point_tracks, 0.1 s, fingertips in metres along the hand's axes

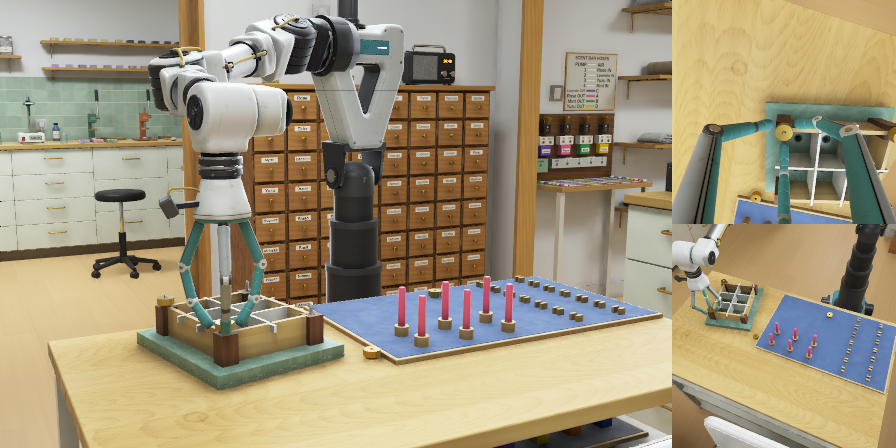R -156 137 1061, 0 99 16, -19 -16 97, 37, tips 0 -25 199, 22 12 200, -22 12 199. Base. Camera 1145, 0 -99 -16
0: (221.5, 236.3, 1.042)
1: (224.8, 326.6, 1.033)
2: (222.8, 315.0, 1.089)
3 thumb: (0.000, -0.025, 0.199)
4 index: (0.022, 0.012, 0.200)
5 middle: (-0.022, 0.012, 0.199)
base: (0.000, 0.000, 0.000)

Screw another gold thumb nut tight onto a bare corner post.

0: (221.7, 236.3, 1.042)
1: (226.2, 326.5, 1.033)
2: (221.7, 315.1, 1.088)
5 middle: (-0.021, 0.012, 0.199)
